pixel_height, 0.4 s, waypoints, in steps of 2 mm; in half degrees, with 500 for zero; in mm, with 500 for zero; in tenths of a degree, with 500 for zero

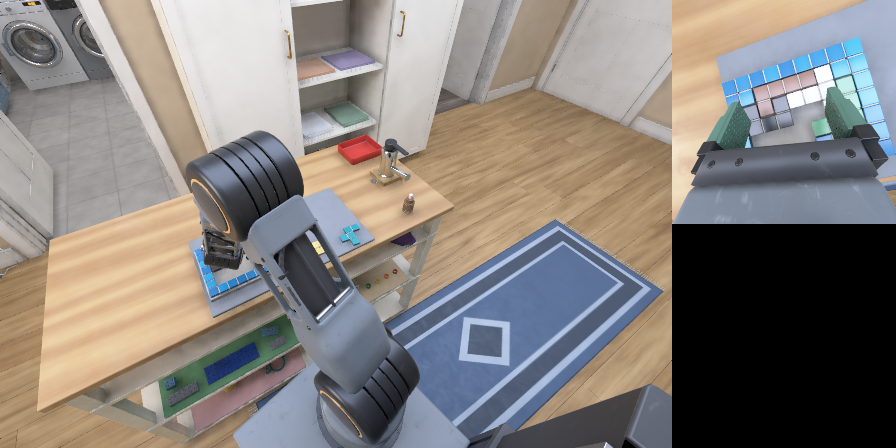R -285 631 502, -27 70 65, 92 0 38, 93. Base. Camera 1514, 0 74 68, 100 0 0

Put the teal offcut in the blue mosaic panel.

R268234444498552501500 B500500500
